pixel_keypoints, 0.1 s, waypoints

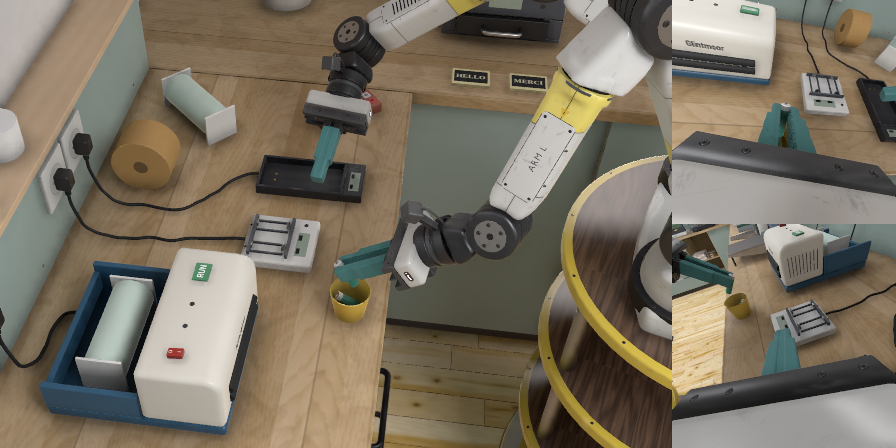R -30 -86 1520, -28 92 -29, -95 -23 20, 0. L 17 67 1344, -78 24 58, 30 -67 68, 13. Camera 1100, 2 -71 -71

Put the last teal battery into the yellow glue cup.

R501332499488427499474422500 L580544496516562493512575499
